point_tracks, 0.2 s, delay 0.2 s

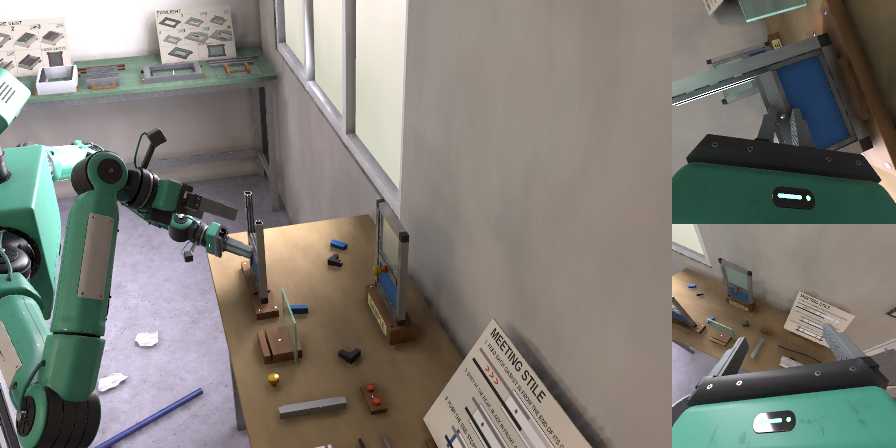R -217 -20 1279, 76 27 60, 61 3 -79, 110. L -254 79 2094, 94 35 -7, -13 51 85, 21. Base. Camera 1253, -1 -87 -50
0: (149.2, 191.5, 1.207)
1: (194.4, 210.9, 1.330)
2: (229.9, 212.3, 1.228)
10: (208.0, 236.1, 2.103)
11: (246.5, 254.0, 2.112)
12: (246.8, 247.2, 2.077)
base: (0.000, 0.000, 0.000)

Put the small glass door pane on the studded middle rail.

0: (149.0, 191.6, 1.207)
1: (194.2, 210.9, 1.330)
2: (229.7, 212.3, 1.227)
10: (199.5, 232.8, 2.104)
11: (238.0, 250.8, 2.113)
12: (238.2, 243.8, 2.078)
